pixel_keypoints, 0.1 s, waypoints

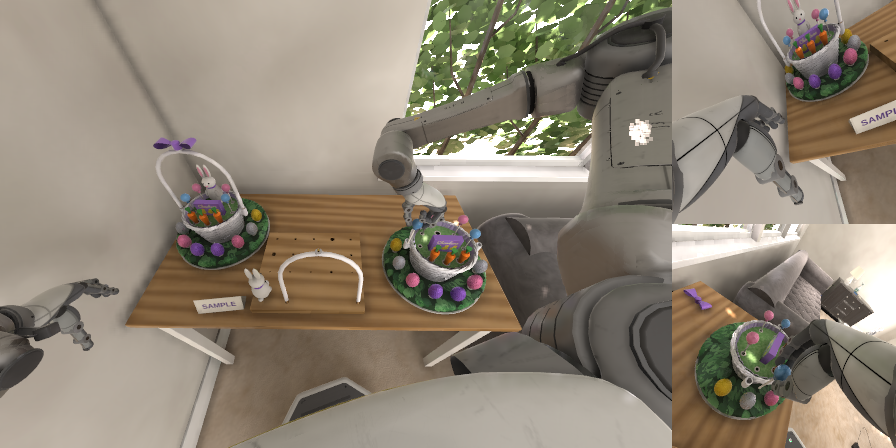R 221 -5 618, -1 66 75, 100 4 -3, 23, tips 15 30 134, 26 68 135, 7 69 136, -10 44 66. L -543 212 524, 0 65 76, 30 72 -62, 104, tips 9 10 133, 25 -112 135, 6 -113 135, -11 -113 131. Base. Head -17 49. Camera 719, 0 -66 -75

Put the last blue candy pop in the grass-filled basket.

R610446513589496511600497511t500504499i500499500m500497499r500500500 L216603500255677499274599500 B500501500 E501500
